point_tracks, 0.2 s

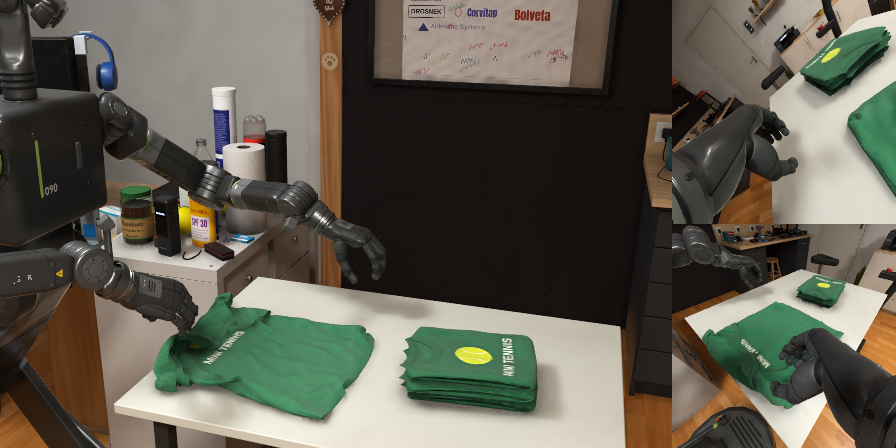R -304 164 1354, -6 59 80, 99 -3 10, 37, tips 15 21 124, 21 73 126, 4 73 126, -12 73 122, -27 75 109. L 63 113 1655, 32 92 21, -88 20 43, 38, tips 15 -20 124, 21 -73 125, 4 -73 125, -13 -74 122, -28 -76 109. Base. Camera 1531, 0 -95 -32
0: (157.9, 278.7, 1.257)
1: (150.2, 314.8, 1.351)
2: (182.5, 313.3, 1.357)
3: (0.015, 0.021, 0.124)
4: (0.021, 0.073, 0.126)
5: (0.004, 0.073, 0.126)
6: (-0.012, 0.073, 0.122)
7: (-0.027, 0.075, 0.109)
10: (346.4, 223.9, 1.630)
11: (351.8, 276.4, 1.668)
12: (375.4, 271.9, 1.643)
13: (0.015, -0.020, 0.124)
14: (0.021, -0.073, 0.125)
15: (0.004, -0.073, 0.125)
16: (-0.013, -0.074, 0.122)
17: (-0.028, -0.076, 0.109)
base: (0.000, 0.000, 0.000)

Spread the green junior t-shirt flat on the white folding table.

0: (157.9, 278.8, 1.257)
1: (150.2, 314.9, 1.350)
2: (182.5, 313.4, 1.356)
3: (0.015, 0.021, 0.125)
4: (0.021, 0.072, 0.126)
5: (0.004, 0.072, 0.126)
10: (353.8, 228.9, 1.576)
11: (352.0, 282.7, 1.617)
12: (377.5, 281.1, 1.595)
14: (0.021, -0.072, 0.125)
16: (-0.012, -0.073, 0.122)
17: (-0.028, -0.075, 0.109)
